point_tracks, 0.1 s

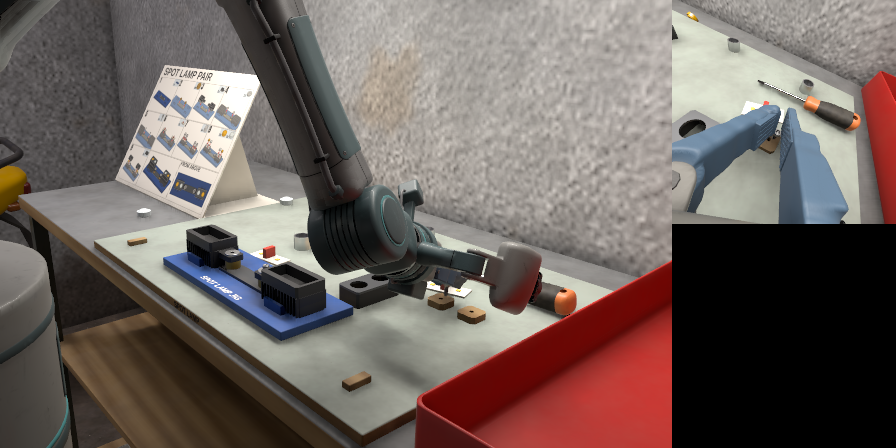R 151 64 809, 52 23 82, 81 18 -56, 7. Base. Camera 362, 0 -95 -30
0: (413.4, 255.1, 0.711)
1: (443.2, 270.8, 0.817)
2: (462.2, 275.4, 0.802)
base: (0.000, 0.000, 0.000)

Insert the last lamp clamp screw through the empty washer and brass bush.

0: (414.4, 254.3, 0.710)
1: (445.1, 270.8, 0.815)
2: (462.6, 274.9, 0.801)
